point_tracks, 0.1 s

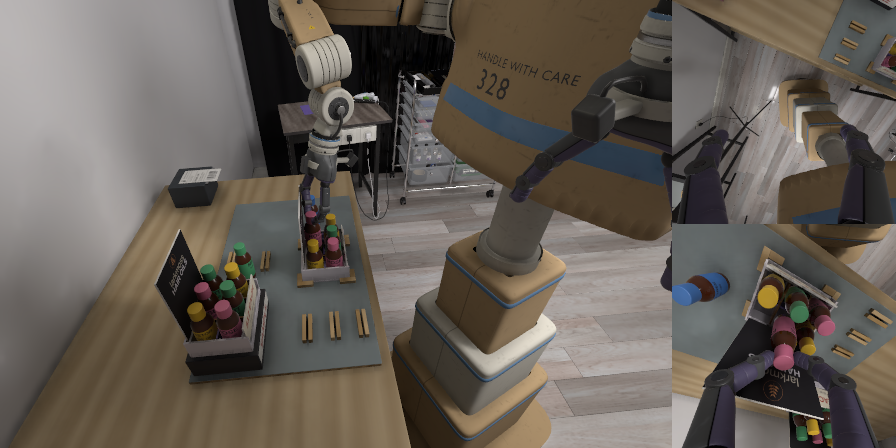R -53 -21 723, -18 84 51, 49 53 -69, 18, tips 0 -18 145, 0 17 146. L 243 3 321, 5 78 63, -47 -54 70, 126, tips 0 75 146, 0 -74 147. Base. Camera 591, -4 -78 -63
0: (319.6, 161.9, 0.662)
1: (306.9, 209.1, 0.736)
2: (314.7, 218.0, 0.710)
3: (0.000, -0.018, 0.145)
4: (0.000, 0.017, 0.146)
10: (655.9, 101.0, 0.246)
11: (521.0, 190.5, 0.372)
12: (676.1, 275.1, 0.270)
13: (0.000, 0.075, 0.146)
14: (0.000, -0.074, 0.147)
base: (0.000, 0.000, 0.000)

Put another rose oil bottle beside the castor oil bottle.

0: (319.8, 163.0, 0.663)
1: (308.6, 211.6, 0.732)
2: (313.3, 217.1, 0.716)
3: (0.000, -0.005, 0.140)
4: (0.000, -0.002, 0.138)
10: (655.7, 101.1, 0.246)
11: (520.9, 190.6, 0.372)
12: (675.9, 275.2, 0.270)
